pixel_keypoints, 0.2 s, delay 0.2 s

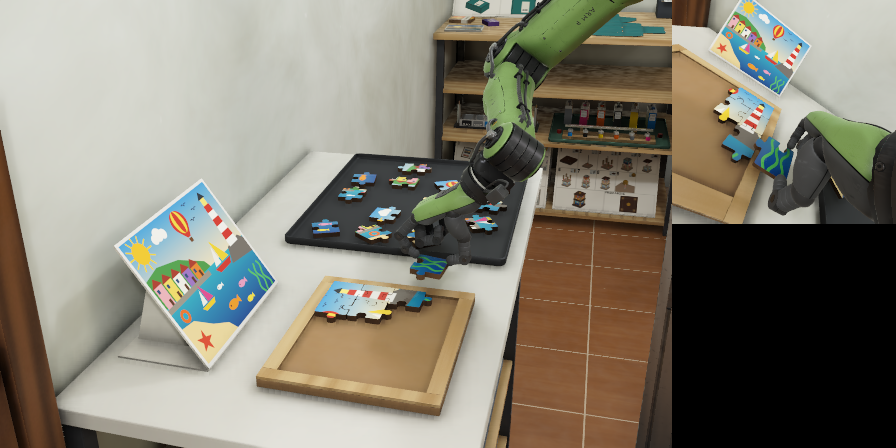R 152 61 1263, -1 91 42, -92 -17 35, 27, tips 16 18 107, 16 76 108, 6 44 63, -10 42 56. Base. Camera 623, -3 -91 -40

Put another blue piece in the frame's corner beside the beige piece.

R600451500605560502586553498t500508498i501491497m500500500r500500500 B500500558
